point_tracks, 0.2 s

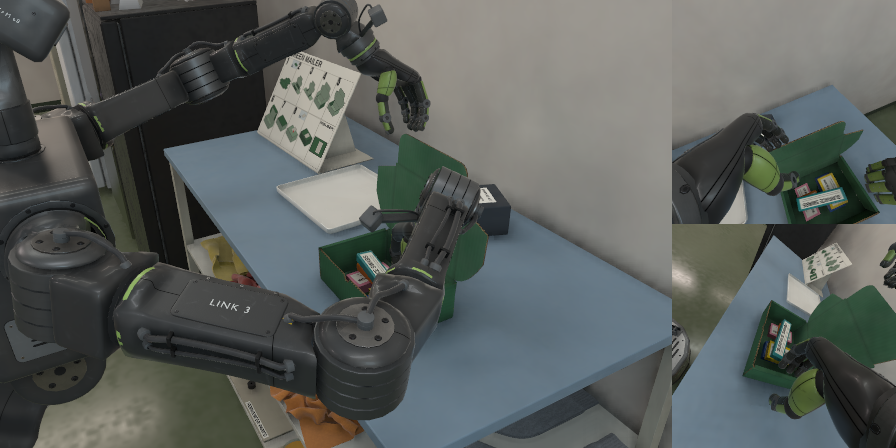R 116 91 941, 3 88 47, -22 -46 86, 42, tips 15 18 124, 21 75 125, 4 75 125, -12 76 122, -27 77 109. L 122 -177 1044, 12 98 13, -89 16 -43, 46, tips 15 -16 125, 21 -77 126, 4 -78 125, -12 -78 121, -27 -80 109. Base. Camera 1437, -3 -88 -48
0: (409.3, 213.6, 0.885)
1: (413.6, 290.5, 0.915)
2: (401.0, 269.7, 0.968)
3: (0.015, 0.018, 0.124)
4: (0.021, 0.075, 0.125)
5: (0.004, 0.075, 0.125)
6: (-0.012, 0.076, 0.122)
7: (-0.027, 0.077, 0.109)
10: (396.5, 55.1, 1.029)
11: (387.7, 125.4, 1.030)
12: (418.7, 122.2, 1.058)
13: (0.015, -0.016, 0.125)
14: (0.021, -0.077, 0.126)
15: (0.004, -0.078, 0.125)
16: (-0.012, -0.078, 0.121)
17: (-0.027, -0.080, 0.109)
base: (0.000, 0.000, 0.000)

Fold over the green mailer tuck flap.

0: (408.2, 218.1, 0.929)
1: (413.4, 291.1, 0.960)
2: (399.2, 271.5, 1.013)
3: (0.015, 0.018, 0.125)
7: (-0.028, 0.077, 0.109)
10: (408.1, 54.9, 1.046)
11: (400.3, 124.0, 1.045)
12: (430.5, 120.8, 1.073)
14: (0.021, -0.078, 0.126)
16: (-0.012, -0.079, 0.121)
17: (-0.027, -0.081, 0.109)
